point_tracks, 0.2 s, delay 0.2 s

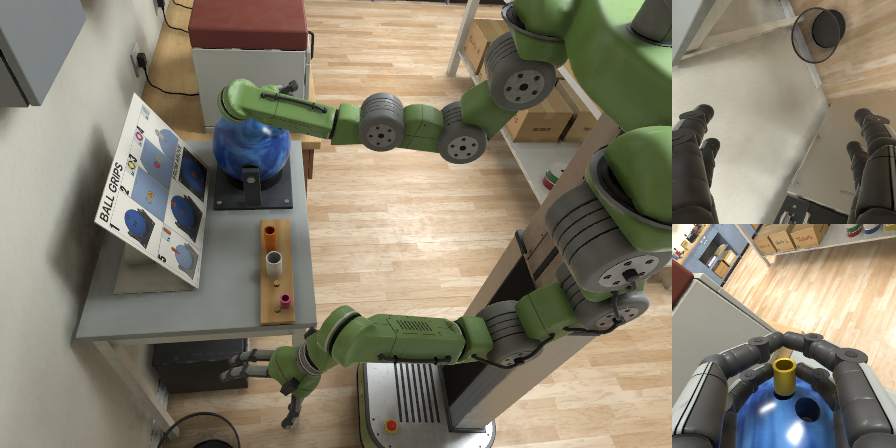R -119 -309 1158, 35 -19 92, 51 86 -1, 0, tips 18 -6 143, 18 6 143, -18 17 147, -18 -17 147. L -142 316 822, -63 56 54, 73 66 18, 126, tips 18 74 147, 18 -74 147, -18 -74 147, -18 74 147. Camera 933, 9 -64 -77
0: (268.2, 103.9, 1.048)
1: (288.2, 103.4, 1.158)
2: (292.1, 109.8, 1.158)
3: (0.018, -0.006, 0.143)
4: (0.018, 0.006, 0.143)
5: (-0.018, 0.017, 0.147)
6: (-0.018, -0.017, 0.147)
10: (297.2, 366.6, 0.757)
11: (288.8, 413.3, 0.835)
12: (229.9, 367.5, 0.809)
13: (0.018, 0.074, 0.147)
14: (0.018, -0.074, 0.147)
15: (-0.018, -0.074, 0.147)
16: (-0.018, 0.074, 0.147)

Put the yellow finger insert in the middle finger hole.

0: (264.3, 107.2, 1.053)
1: (284.0, 105.7, 1.164)
2: (288.6, 113.4, 1.163)
3: (0.018, -0.009, 0.145)
4: (0.018, 0.008, 0.144)
5: (-0.018, 0.007, 0.144)
6: (-0.018, -0.007, 0.144)
10: (297.3, 366.7, 0.757)
11: (288.9, 413.3, 0.835)
12: (229.9, 367.5, 0.808)
